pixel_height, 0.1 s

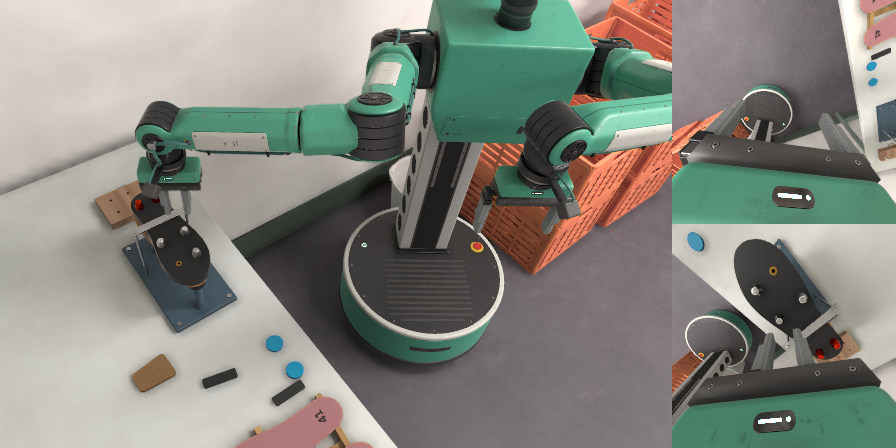R -254 895 769, 0 100 -1, -100 0 -7, 27. L 356 739 632, 0 100 0, -100 0 -3, 110. Base. Camera 1125, 6 77 64, 100 -7 0

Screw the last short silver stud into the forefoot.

R166190230501447501500 L512224386500500500500 B500500500
